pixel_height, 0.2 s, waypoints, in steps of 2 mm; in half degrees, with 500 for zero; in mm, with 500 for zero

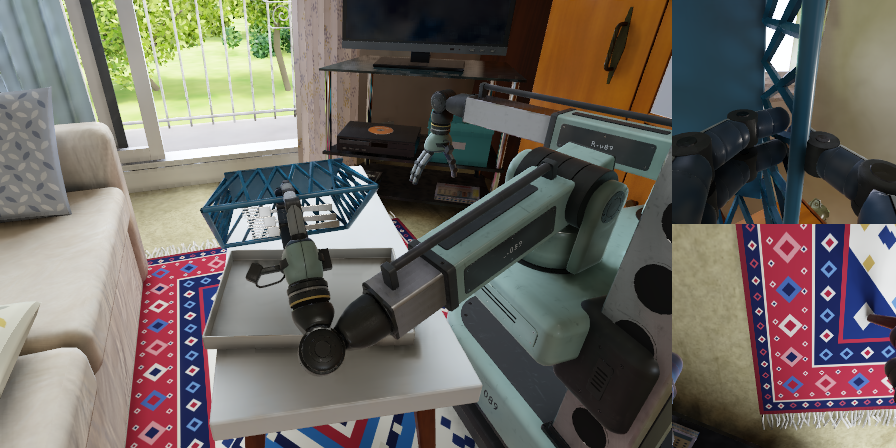R 323 576 1292, 0 100 0, -95 0 -31, 126, tips 0 -75 146, 12 74 147, -12 74 147. L -76 300 602, -23 -61 76, 11 -79 -60, 0, tips 0 10 146, 12 -5 145, -12 -5 145. Camera 991, 0 51 86, 100 0 0

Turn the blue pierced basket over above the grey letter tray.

R433175208500500500500 L286201346519500501501t500472484i500526483m500525484
